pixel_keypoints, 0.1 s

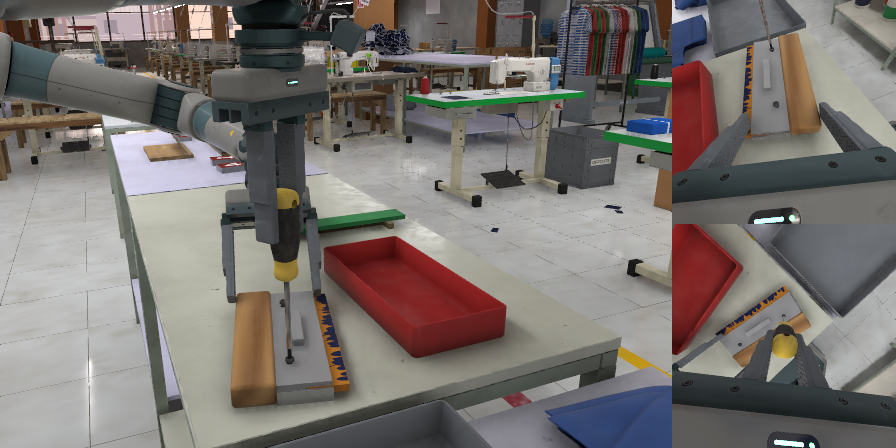R -60 2 635, 1 95 31, -56 27 -79, 31. L -89 94 851, 12 85 -52, -99 7 -12, 111. Base. Camera 389, -2 -95 -31

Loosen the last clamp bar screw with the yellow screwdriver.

R437340496443503480443512513 L433491500394601500480590500
